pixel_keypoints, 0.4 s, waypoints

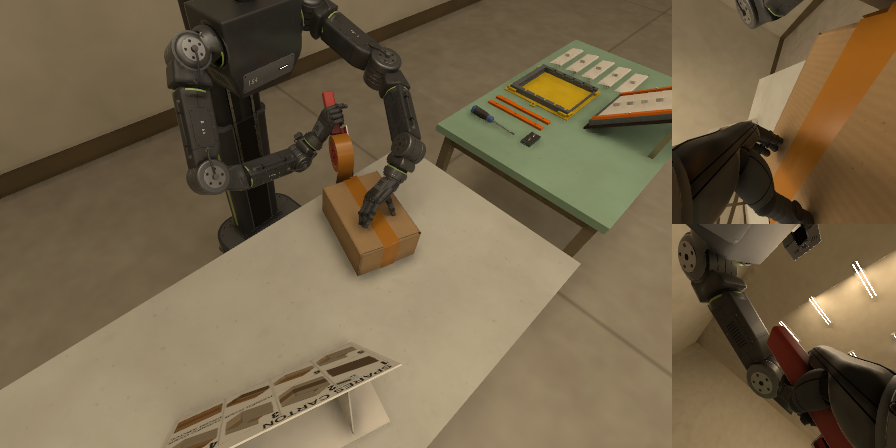R 25 -346 1138, 84 -44 33, 4 -55 -84, 0, tips 19 54 88, 13 57 106, 5 25 73, -7 21 71, -15 23 68. L 116 -18 1019, 12 88 46, 91 -28 30, 81, tips 11 8 102, 18 -90 104, 4 -88 106, -10 -88 102, -24 -87 86. Base. Camera 893, 4 -62 -78

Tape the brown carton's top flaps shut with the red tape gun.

R477350470511331470511325468t500517484i503489498m500498493r500499494l503499498 L535433507555485507523501509t504497501i510498498m500500500r500501500l500501500 B500500500
